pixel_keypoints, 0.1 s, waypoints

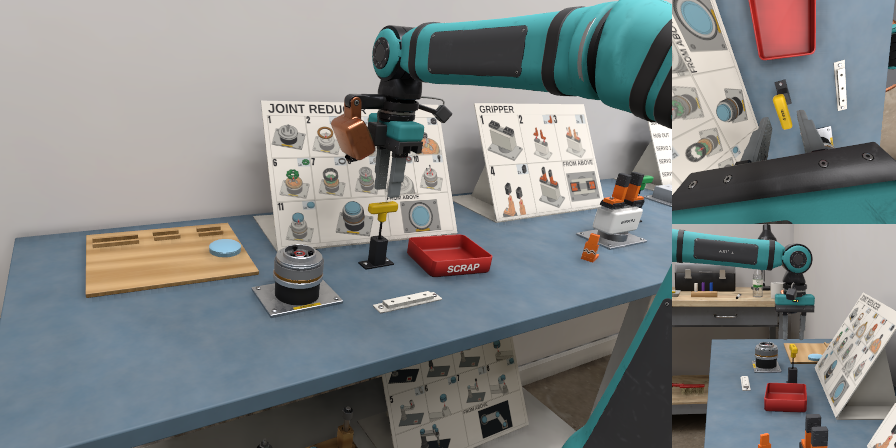R 92 -67 869, -8 93 37, 42 37 -83, 36. Camera 1258, 8 -93 -37

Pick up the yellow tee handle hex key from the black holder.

R554371516538462514555477516
